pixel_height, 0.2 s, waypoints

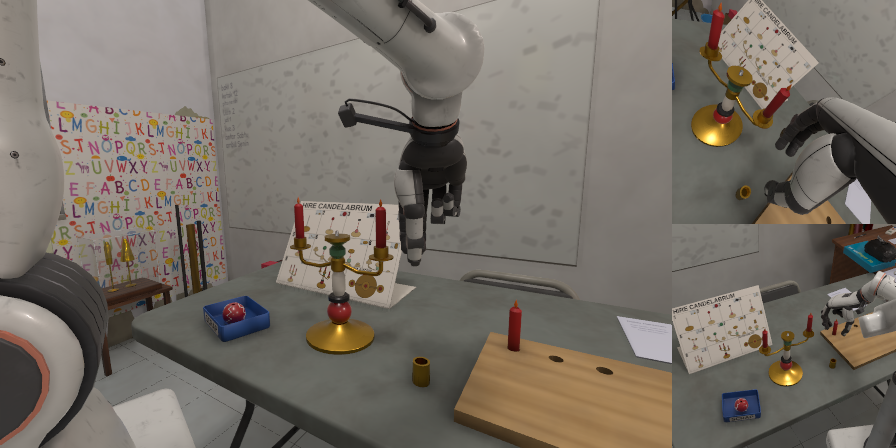R 128 136 560, -1 100 -1, 20 1 98, 53, tips 21 29 177, 33 103 178, 9 103 178, -14 57 94, -31 55 84. Base. Camera 378, 0 16 99, 100 3 0

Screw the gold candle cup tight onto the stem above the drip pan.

R420302147499494499499t500500500i501499500m500499500r500500500l500501499 B500500500
